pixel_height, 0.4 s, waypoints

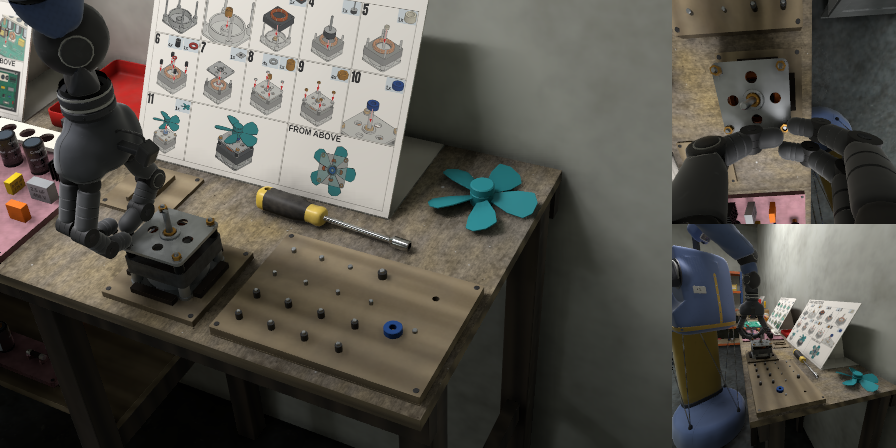R -310 701 896, -1 100 -1, -57 -1 -82, 0, tips 0 -12 159, 15 13 161, -15 4 157. Camera 766, -5 62 79, 100 7 0

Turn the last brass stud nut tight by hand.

R122235066500516499500t500499500i500502500m500501500
